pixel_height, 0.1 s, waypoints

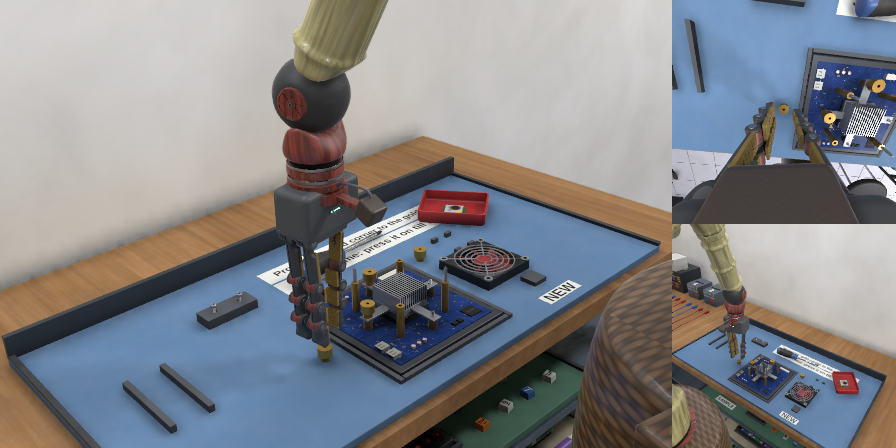R -38 524 827, 0 100 0, 65 0 76, 28. Camera 596, -2 43 90, 100 4 0

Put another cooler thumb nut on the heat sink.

R323327057500471500500
